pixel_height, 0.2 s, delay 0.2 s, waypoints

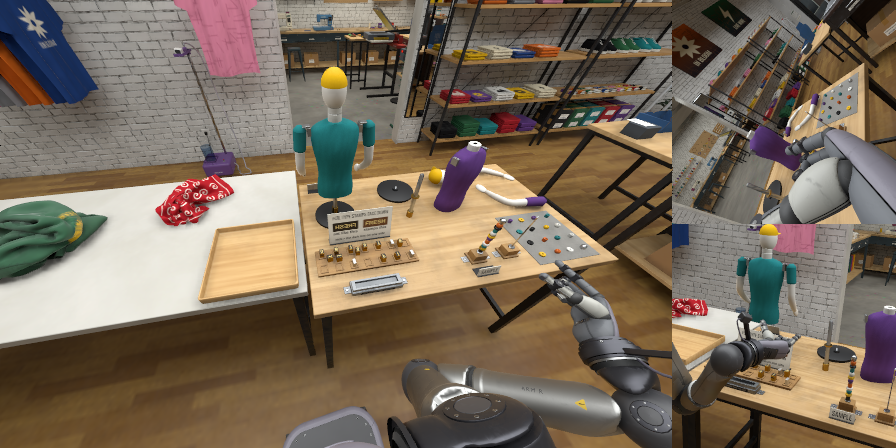R 387 344 218, -45 -18 87, 82 31 49, 60, tips 13 -10 103, 13 87 104, 5 37 63, -8 34 55. Camera 663, 0 72 70, 100 0 0

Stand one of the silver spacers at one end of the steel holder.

R562275295506522561501t500500500i501502500m500500501r500500500
